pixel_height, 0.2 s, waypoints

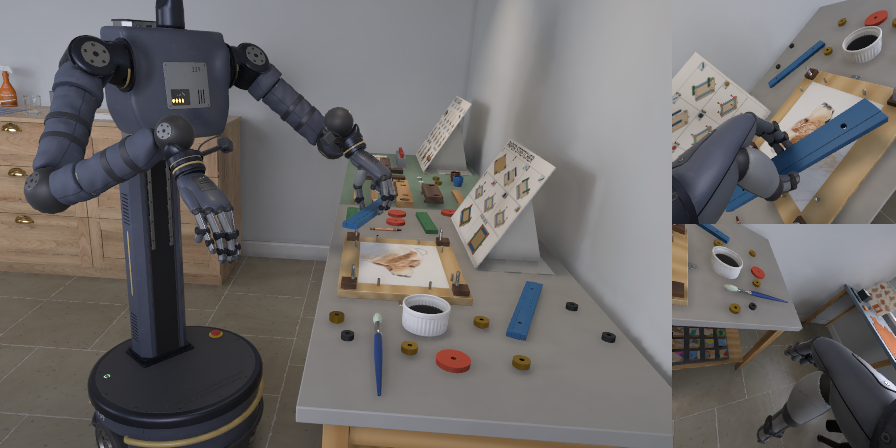R -210 361 957, 0 100 0, 72 0 -70, 96, tips 15 -12 123, 21 106 124, 4 106 125, -13 107 122, -28 104 102. L 103 365 1273, 0 100 -1, -91 1 41, 31, tips 15 -23 124, 24 -69 125, 7 -69 125, -10 -42 56, -22 -42 51. Base. Camera 501, 1 31 95, 100 -4 0

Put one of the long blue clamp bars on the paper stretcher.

R215245140500500500500 L362221108501473500485t502480495i498511497m499510497r500500500l500500500
